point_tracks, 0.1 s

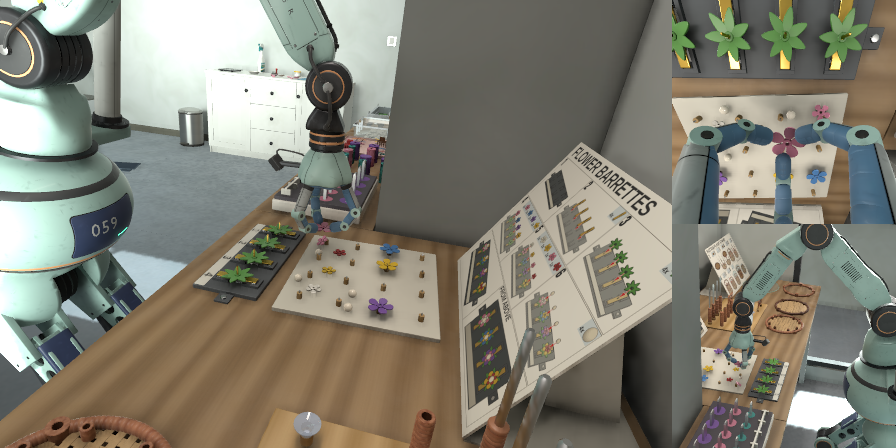R -26 9 747, -7 92 40, 68 -25 69, 28, tips 0 -22 132, 20 10 132, -20 10 133. Base. Camera 383, 8 -91 -41
0: (324.5, 164.5, 0.700)
1: (311.5, 231.5, 0.731)
2: (329.9, 224.7, 0.764)
3: (0.000, -0.022, 0.132)
4: (0.020, 0.010, 0.132)
5: (-0.020, 0.010, 0.133)
base: (0.000, 0.000, 0.000)

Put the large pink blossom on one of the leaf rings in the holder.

0: (300.0, 158.1, 0.738)
1: (290.8, 220.6, 0.775)
2: (304.2, 216.8, 0.797)
3: (0.000, -0.020, 0.131)
4: (0.014, 0.008, 0.129)
5: (-0.013, 0.008, 0.130)
